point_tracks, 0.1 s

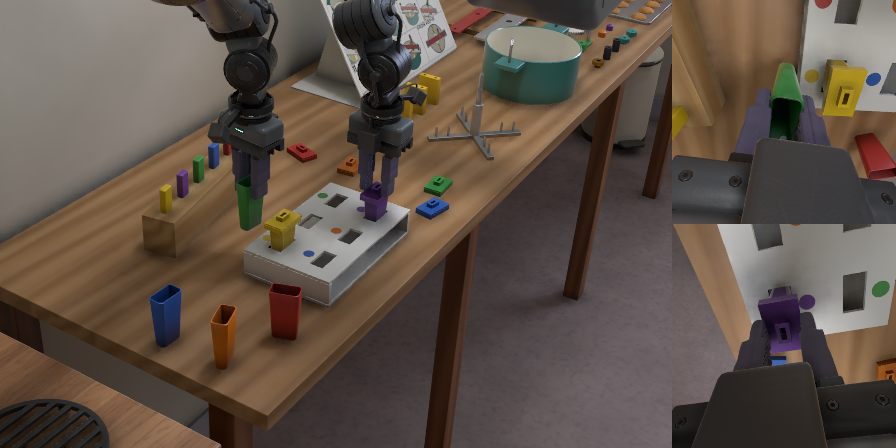R 68 -66 1731, -4 85 53, -85 -31 43, 30. L -134 -60 1657, -4 84 54, 77 37 -52, 25. Base. Camera 969, 4 -85 -53
0: (380.4, 117.3, 1.667)
1: (389.1, 187.3, 1.720)
2: (363.1, 178.5, 1.741)
10: (250.1, 116.5, 1.593)
11: (260.7, 189.8, 1.645)
12: (239.8, 179.9, 1.669)
base: (0.000, 0.000, 0.000)

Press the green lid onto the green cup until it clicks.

0: (385.1, 109.3, 1.669)
1: (393.8, 179.4, 1.722)
2: (367.6, 170.9, 1.743)
10: (277.2, 105.6, 1.616)
11: (286.6, 177.8, 1.670)
12: (266.1, 169.0, 1.691)
